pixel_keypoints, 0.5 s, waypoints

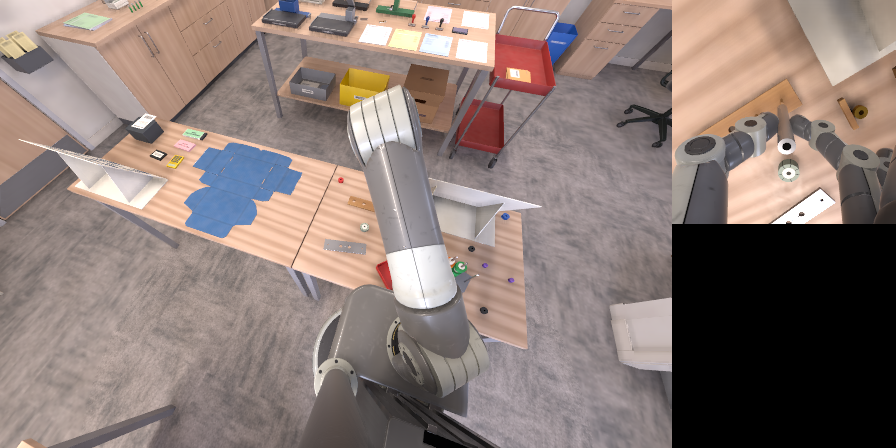R 229 -118 978, 11 40 91, 59 71 -39, 8, tips 0 -17 175, 30 111 168, 0 14 178, -30 110 169. Base. Camera 1722, 0 -48 -88

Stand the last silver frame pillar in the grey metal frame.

R580443396573467404575472407t500504499i500490506m500494498r500498502 B500500500
